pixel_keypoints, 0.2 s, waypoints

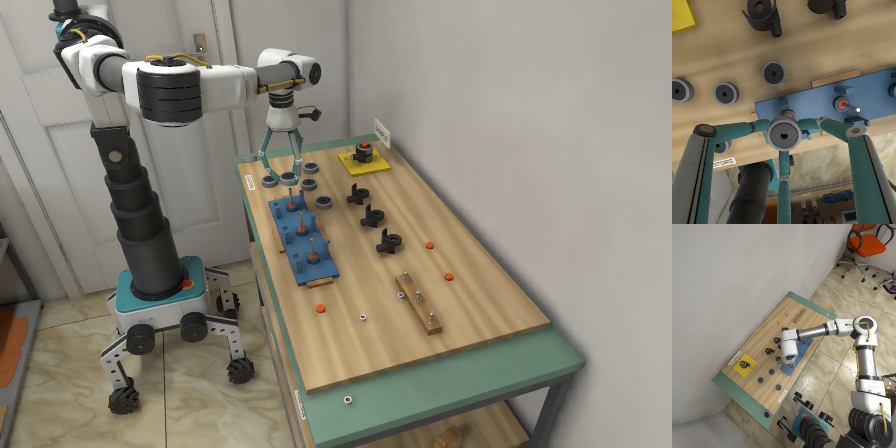R -124 -125 1293, 3 81 59, -46 54 -71, 43, tips 0 -28 199, 24 14 199, -25 14 199. Base. Camera 782, -3 -81 -59

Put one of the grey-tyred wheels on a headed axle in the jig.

R448373500458429496448441504t500515496i481488494m520488493 B500500500
